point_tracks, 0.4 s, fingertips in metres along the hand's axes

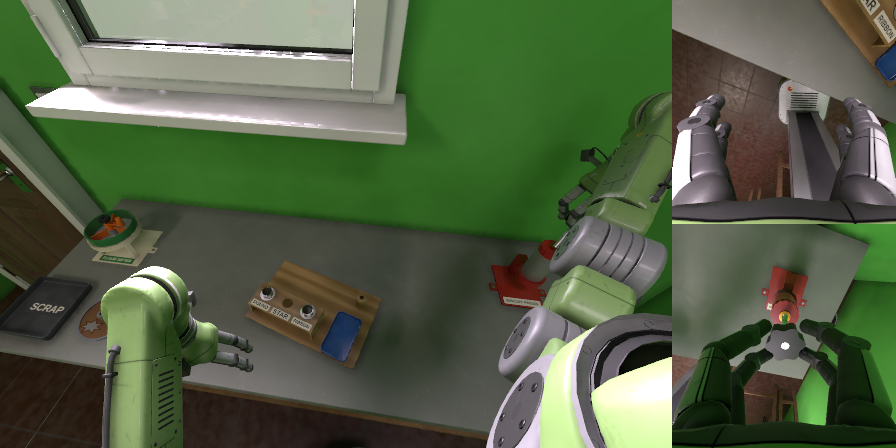R 560 -11 674, 0 68 73, 99 -11 10, 30, tips 19 -21 146, 18 25 146, -18 25 146, -18 -21 147. L -246 275 564, 0 68 73, 98 -16 15, 126, tips 18 74 147, 18 -74 147, -18 -74 147, -18 74 147. Base. Camera 802, 0 -68 -73
0: (613.0, 177.0, 0.586)
1: (566.9, 219.5, 0.671)
2: (586.7, 217.2, 0.676)
3 thumb: (0.019, -0.021, 0.146)
4 index: (0.018, 0.025, 0.146)
5 middle: (-0.018, 0.025, 0.146)
6 ring: (-0.018, -0.021, 0.147)
10: (184.4, 340.9, 0.476)
11: (246.3, 356.3, 0.575)
12: (167.7, 373.9, 0.553)
13 thumb: (0.018, 0.074, 0.147)
14 index: (0.018, -0.074, 0.147)
15 middle: (-0.018, -0.074, 0.147)
16 ring: (-0.018, 0.074, 0.147)
base: (0.000, 0.000, 0.000)

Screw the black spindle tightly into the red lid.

0: (611.9, 176.7, 0.588)
1: (574.3, 225.8, 0.659)
2: (577.9, 210.9, 0.692)
3 thumb: (0.018, -0.028, 0.146)
4 index: (0.018, 0.028, 0.146)
5 middle: (-0.018, 0.030, 0.147)
6 ring: (-0.018, -0.028, 0.146)
10: (184.5, 340.5, 0.477)
11: (246.4, 356.1, 0.575)
12: (167.9, 373.7, 0.553)
